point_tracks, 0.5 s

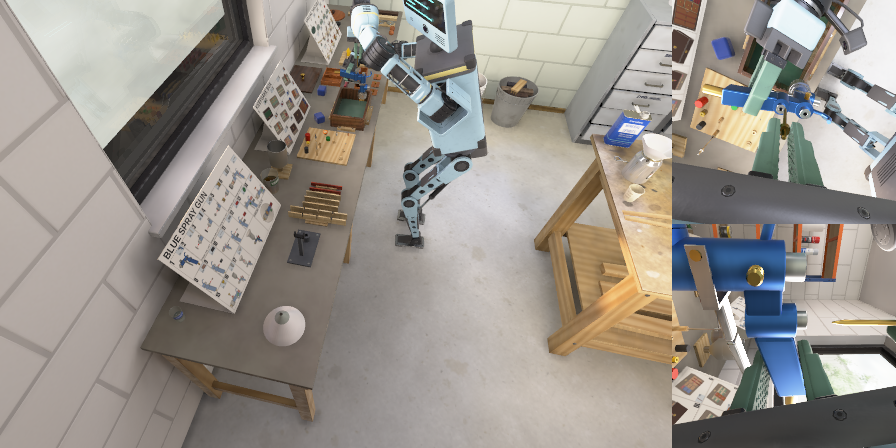R 56 -732 1795, -26 73 -63, 26 -58 -77, 28. L 104 -796 1728, -2 62 78, 100 2 1, 10. Base. Camera 2079, 1 -61 -79
0: (352.1, 62.5, 1.870)
1: (345.1, 78.0, 1.813)
2: (347.9, 69.2, 1.776)
10: (358.8, 27.9, 1.634)
11: (360.1, 54.4, 1.728)
12: (353.8, 54.2, 1.728)
base: (0.000, 0.000, 0.000)

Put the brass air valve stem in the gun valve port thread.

0: (352.1, 62.4, 1.870)
1: (346.0, 75.3, 1.802)
2: (347.1, 71.6, 1.786)
10: (357.8, 32.6, 1.642)
11: (358.8, 58.8, 1.735)
12: (353.1, 58.7, 1.735)
